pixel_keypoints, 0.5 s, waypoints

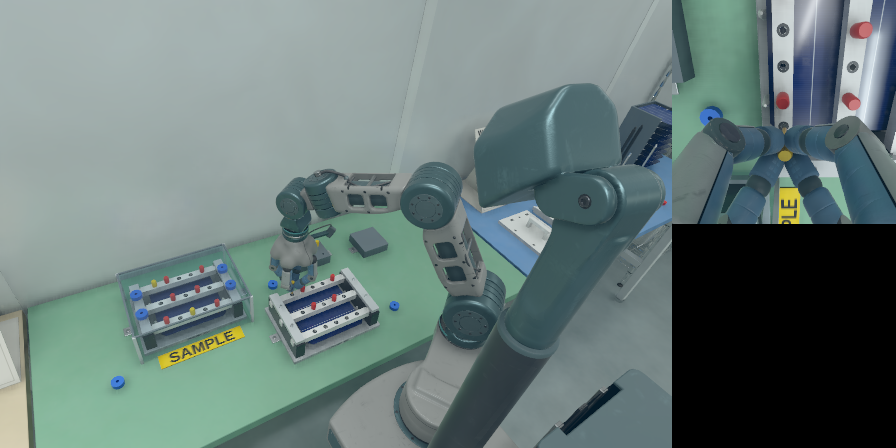R -109 145 1072, -10 76 64, -26 60 -76, 7, tips 0 -12 158, 13 0 157, 0 14 158, -13 0 158. Base. Camera 921, 10 -76 -64

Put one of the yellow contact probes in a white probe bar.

R458544520457591516454599521t500505497i492500496m500492496r508500496 B500500500
